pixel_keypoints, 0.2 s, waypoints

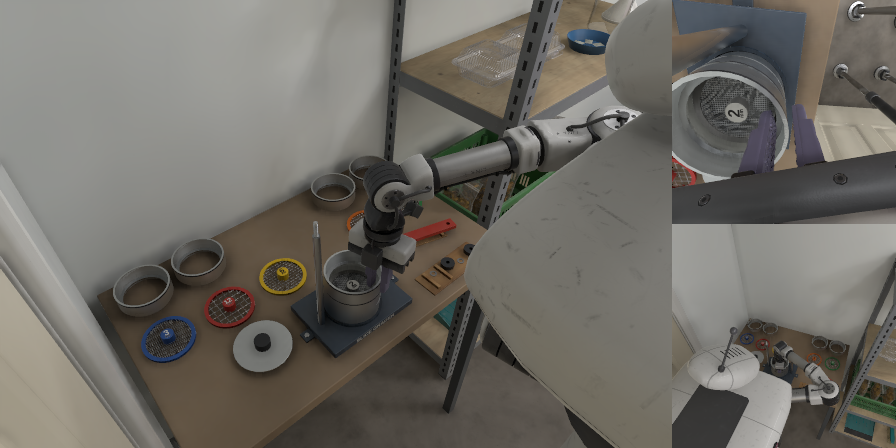R 80 111 898, -1 76 65, 84 36 -41, 17. Base. Camera 809, -2 -73 -68

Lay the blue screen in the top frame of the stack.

R547464435533536442551548441 B500500500
